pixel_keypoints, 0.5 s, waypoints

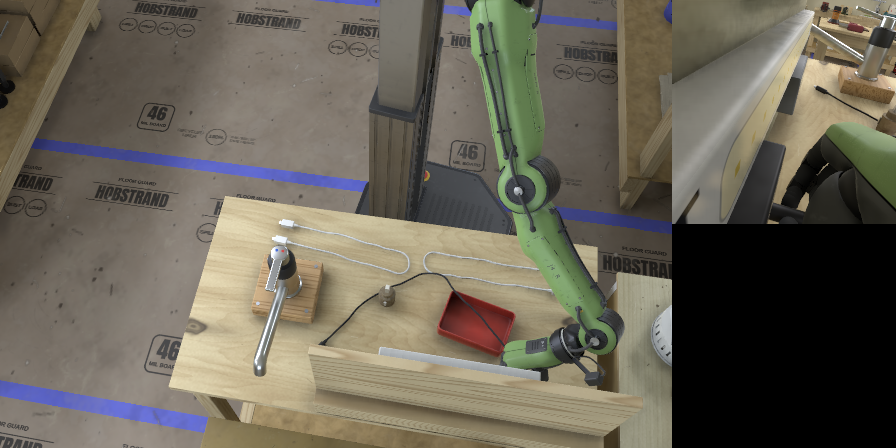R 338 319 1344, -10 76 64, -96 -24 13, 0, tips 15 36 105, 19 57 108, 6 45 63, -10 43 55. Base. Camera 1393, -4 -48 -88

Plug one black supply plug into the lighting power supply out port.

R691687498681750497667745498t507526481i506475479m500500500r500500501 B500500500
